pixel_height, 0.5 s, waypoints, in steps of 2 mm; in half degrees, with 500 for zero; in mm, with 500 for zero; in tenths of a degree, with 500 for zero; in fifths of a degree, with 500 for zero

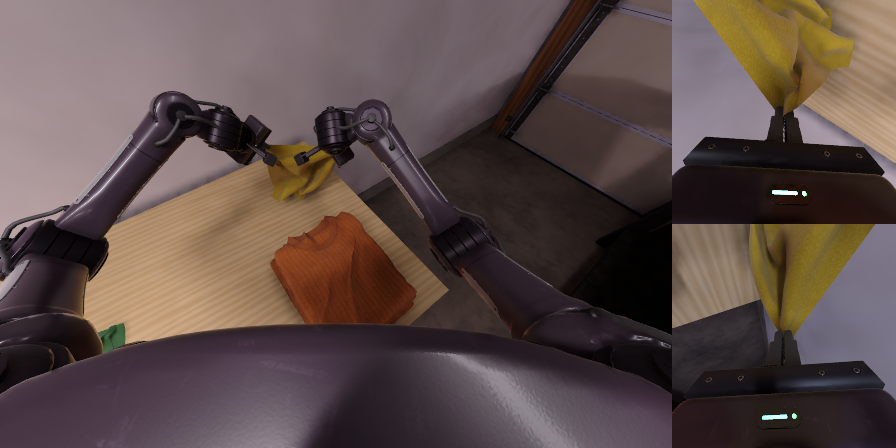R -4 439 522, 0 76 65, -57 -53 62, 2. L -207 437 531, 9 74 66, -64 56 -53, 2. Base. Head 0 58. Camera 1444, 0 85 52, 100 0 0

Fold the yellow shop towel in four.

R335142514508485486498 L259142515507499499502 B500500500
